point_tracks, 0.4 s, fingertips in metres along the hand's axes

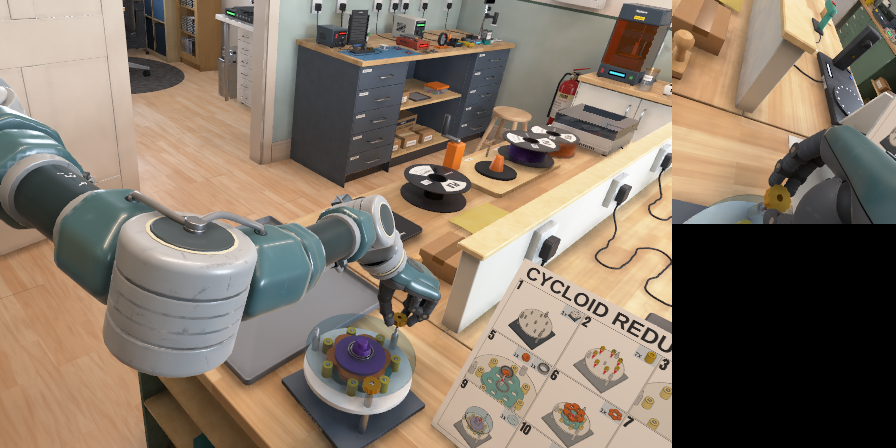R 101 149 799, -12 85 51, 92 -10 37, 17, tips 15 31 124, 25 63 126, 6 63 125, -10 43 56, -22 42 51. Base. Camera 659, 12 -85 -51
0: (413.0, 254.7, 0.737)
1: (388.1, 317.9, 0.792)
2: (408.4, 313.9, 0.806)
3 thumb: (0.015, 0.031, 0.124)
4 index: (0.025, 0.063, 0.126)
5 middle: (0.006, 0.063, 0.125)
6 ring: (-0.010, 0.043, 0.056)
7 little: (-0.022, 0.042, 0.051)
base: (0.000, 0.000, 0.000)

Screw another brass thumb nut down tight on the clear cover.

0: (412.0, 260.2, 0.737)
1: (390.6, 321.2, 0.797)
2: (402.9, 318.7, 0.805)
3 thumb: (0.017, 0.049, 0.119)
4 index: (0.023, 0.052, 0.122)
5 middle: (0.006, 0.055, 0.122)
6 ring: (-0.010, 0.043, 0.055)
